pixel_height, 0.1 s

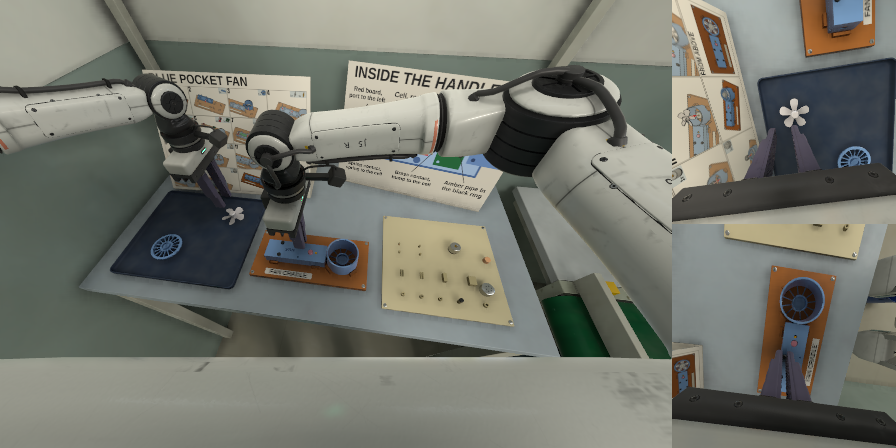R -82 441 262, 0 100 0, -13 0 -99, 7. L -304 450 401, 0 100 0, -14 0 -99, 28. Base. Head 0 55. Camera 493, 0 82 57, 100 0 0

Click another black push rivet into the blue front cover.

R299240052500500500493 L221197043500500500500 B500500500
